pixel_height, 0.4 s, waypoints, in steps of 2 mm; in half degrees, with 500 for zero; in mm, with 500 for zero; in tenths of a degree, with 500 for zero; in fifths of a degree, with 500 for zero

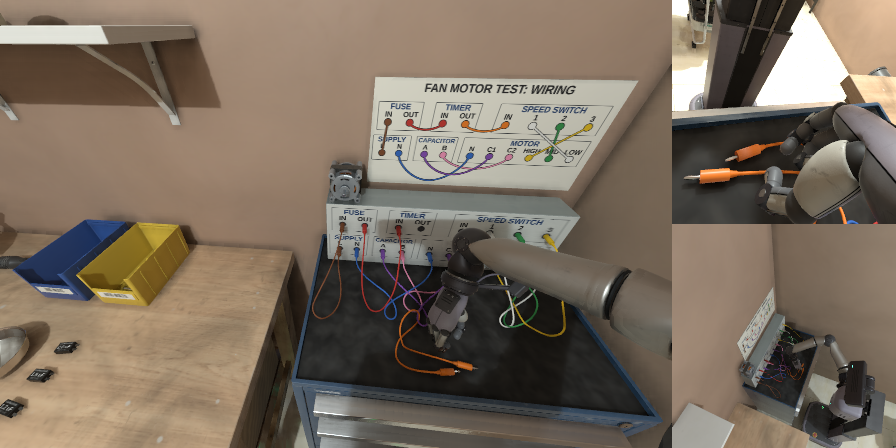R 231 503 257, 28 95 -16, -81 14 -57, 8, tips 15 25 91, 14 54 92, 6 36 62, -9 34 56. Base. Head 6 38. Camera 1530, 0 61 79, 100 0 0

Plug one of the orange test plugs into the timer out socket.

R444344510483464494501i500500500m500500500r500500500 B500500500 E500500
